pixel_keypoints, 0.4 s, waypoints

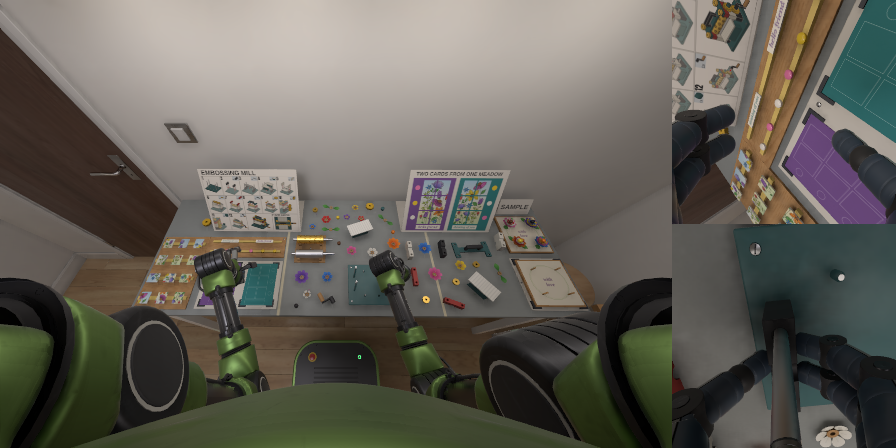R 217 233 909, -3 46 89, -100 -2 -2, 13, tips 0 -16 145, 12 14 146, -12 14 146. L -370 145 855, -20 -15 97, 22 96 20, 69, tips 0 44 145, 12 -43 147, -12 -43 147. Base. Head 0 57. Camera 938, 0 -54 -84

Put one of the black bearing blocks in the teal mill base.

R559574510554585509549585509t500510497i500491496m500492497 L395572500406573501399537499t500500500i500500500m500500500 B500500500
